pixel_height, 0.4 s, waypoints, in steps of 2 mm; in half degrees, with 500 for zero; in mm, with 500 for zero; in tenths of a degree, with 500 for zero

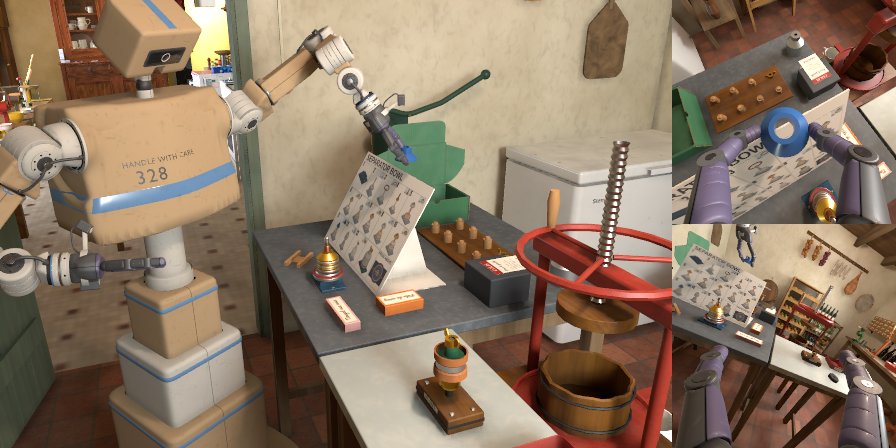R -346 430 953, 95 9 29, 30 -41 -86, 126, tips 0 -74 146, 0 74 147. L 165 357 1408, 57 82 -8, -15 0 -99, 51, tips 0 35 146, 0 -33 146. Base. Camera 1492, -1 36 93, 100 3 0

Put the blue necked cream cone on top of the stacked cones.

R156262531500501501500i500500500 L403155568500499501486t500486497i500520495 B432485499
